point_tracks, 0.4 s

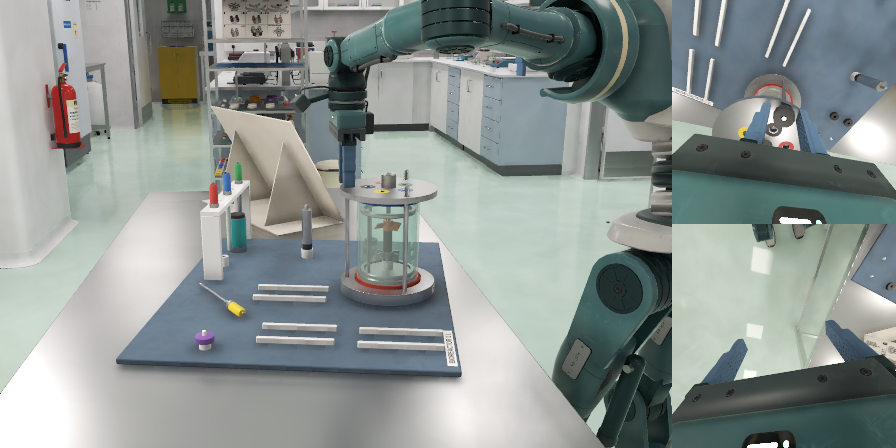R 464 -350 1584, 0 96 27, -86 14 -49, 110. L 19 -81 1225, 0 96 28, -14 -28 95, 37. Base. Camera 474, 0 -96 -27
0: (543.6, 13.4, 1.551)
1: (559.6, 67.6, 1.616)
2: (518.6, 69.6, 1.552)
10: (345.7, 107.7, 1.191)
11: (343.3, 173.1, 1.252)
12: (348.2, 180.1, 1.198)
base: (0.000, 0.000, 0.000)

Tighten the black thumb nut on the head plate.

0: (543.7, 13.3, 1.551)
1: (559.6, 67.6, 1.616)
2: (518.7, 69.6, 1.552)
10: (345.7, 107.6, 1.192)
11: (332.0, 174.8, 1.239)
12: (359.9, 178.2, 1.211)
